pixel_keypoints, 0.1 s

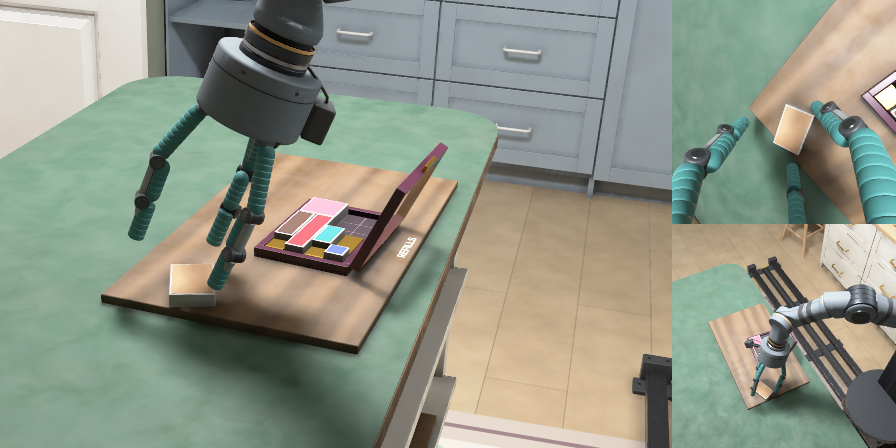R -139 21 1009, -41 85 34, 35 -20 92, 90. Camera 494, 4 -91 -41

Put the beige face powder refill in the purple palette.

R401374501
